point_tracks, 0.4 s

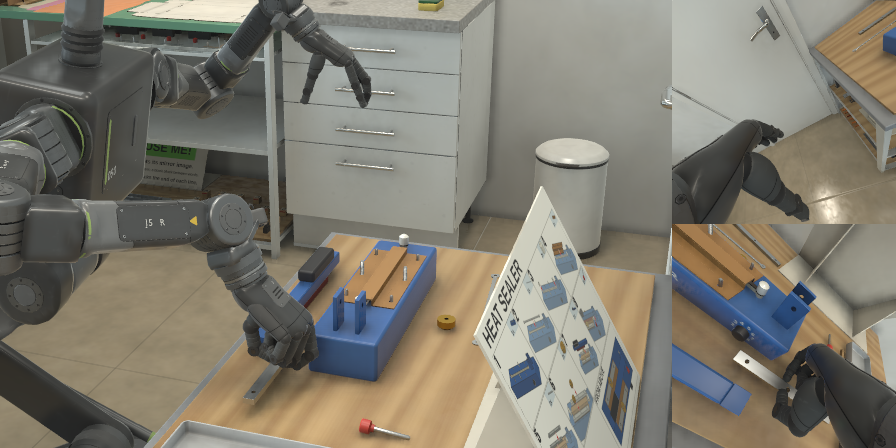R -80 195 1403, -15 89 42, 94 27 -22, 5, tips 18 33 106, 18 60 108, 6 45 62, -10 43 56, -22 42 51. L -4 -245 2027, 1 92 39, -98 -6 16, 96, tips 15 12 123, 21 -106 124, 4 -106 125, -13 -107 122, -28 -104 102. Base. Camera 753, -1 -92 -39
0: (288.0, 289.9, 1.352)
1: (267.9, 363.4, 1.405)
2: (284.6, 368.8, 1.400)
3: (0.018, 0.033, 0.106)
4: (0.018, 0.060, 0.108)
5: (0.006, 0.045, 0.062)
6: (-0.010, 0.043, 0.056)
7: (-0.022, 0.042, 0.051)
10: (332.7, 38.3, 1.981)
11: (304.4, 97.5, 2.037)
12: (362.3, 99.9, 2.018)
13: (0.015, 0.012, 0.123)
14: (0.021, -0.106, 0.124)
15: (0.004, -0.106, 0.125)
16: (-0.013, -0.107, 0.122)
17: (-0.028, -0.104, 0.102)
base: (0.000, 0.000, 0.000)

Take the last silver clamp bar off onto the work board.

0: (288.4, 303.6, 1.359)
1: (268.8, 376.4, 1.413)
2: (285.1, 381.6, 1.407)
3: (0.018, 0.032, 0.106)
4: (0.018, 0.061, 0.108)
5: (0.006, 0.045, 0.063)
7: (-0.021, 0.041, 0.052)
10: (332.9, 38.2, 1.981)
11: (304.5, 97.4, 2.037)
12: (362.4, 99.9, 2.018)
